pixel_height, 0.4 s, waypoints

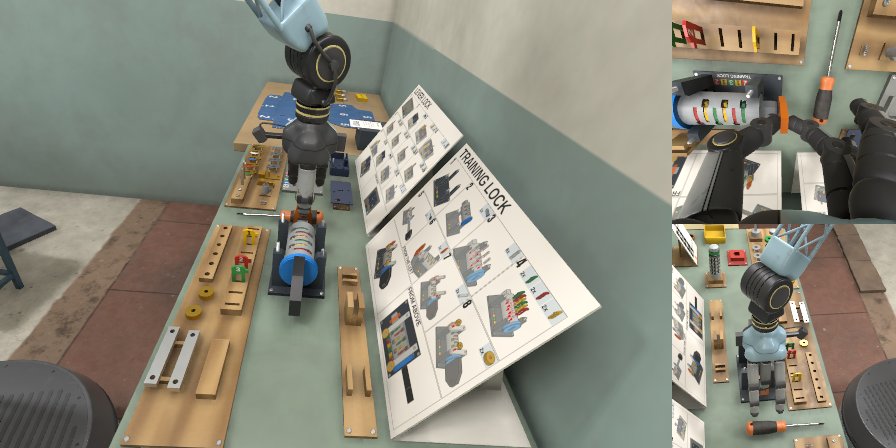R -17 384 664, 0 100 6, -3 -6 100, 4, tips 0 -15 176, 30 95 176, 0 12 178, -30 97 176. Camera 487, 7 54 84, 99 -12 0

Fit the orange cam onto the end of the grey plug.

R304202104502499501496t500512495i500501500m500481492r500500500
